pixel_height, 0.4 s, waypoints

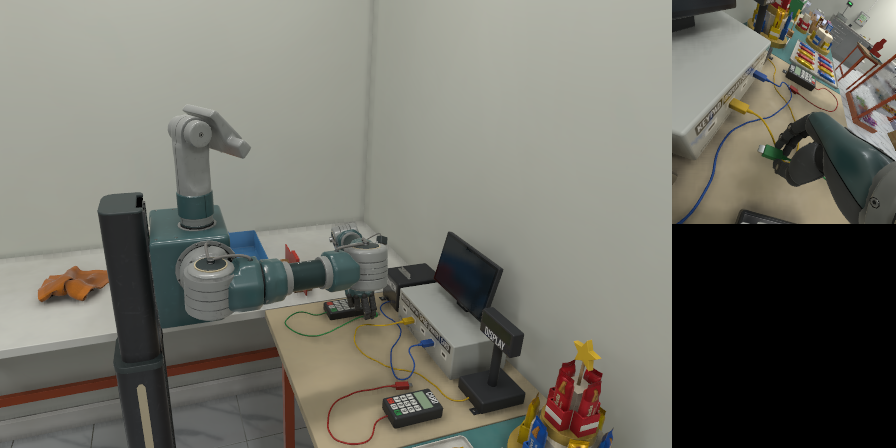R 106 765 1224, 15 99 3, 22 0 -98, 11, tips 15 33 124, 24 61 125, 7 57 125, -10 41 57, -22 42 51. Base. Camera 825, 1 38 93, 100 -2 0

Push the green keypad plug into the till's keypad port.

R369311058500500500489t501509498i499494498m500496499r500501499l500500500 B500500500
